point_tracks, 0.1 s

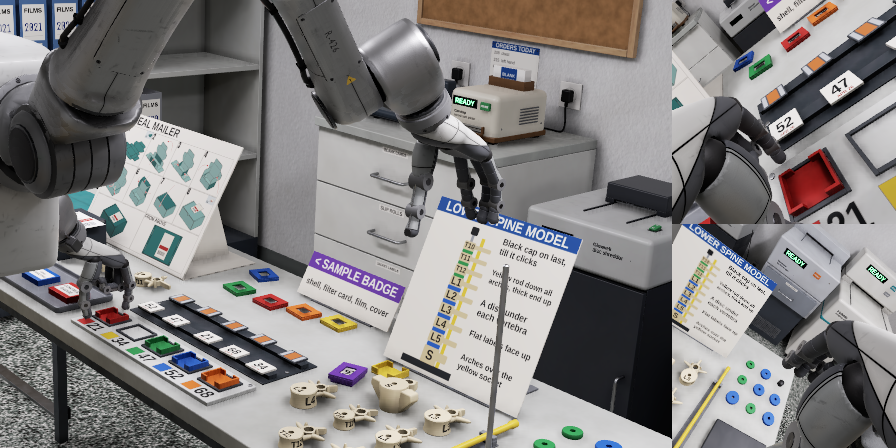R 134 -8 1365, -5 96 29, 77 -15 63, 104, tips 9 -10 133, 25 112 135, 7 113 135, -11 113 131. L -425 154 2033, -3 96 29, -73 17 -66, 41, tips 12 -12 134, 17 -90 136, 7 -47 79, -11 -43 70. Base. Camera 782, 5 -96 -29
0: (450.2, 122.4, 1.330)
1: (406.4, 224.3, 1.326)
2: (476.3, 209.9, 1.404)
3: (0.009, -0.010, 0.133)
4: (0.025, 0.112, 0.135)
5: (0.007, 0.113, 0.135)
6: (-0.011, 0.113, 0.131)
10: (104.5, 244.5, 1.998)
11: (92.0, 309.7, 2.012)
12: (120.4, 302.3, 2.053)
13: (0.012, -0.012, 0.134)
14: (0.017, -0.090, 0.136)
15: (0.007, -0.047, 0.079)
16: (-0.011, -0.043, 0.070)
base: (0.000, 0.000, 0.000)

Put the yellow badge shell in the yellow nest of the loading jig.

0: (450.3, 122.4, 1.330)
1: (406.4, 224.3, 1.326)
2: (476.4, 209.9, 1.404)
10: (104.4, 243.3, 1.997)
11: (91.9, 308.5, 2.012)
12: (120.1, 301.2, 2.052)
13: (0.012, -0.011, 0.134)
14: (0.016, -0.089, 0.136)
15: (0.007, -0.047, 0.080)
16: (-0.011, -0.043, 0.071)
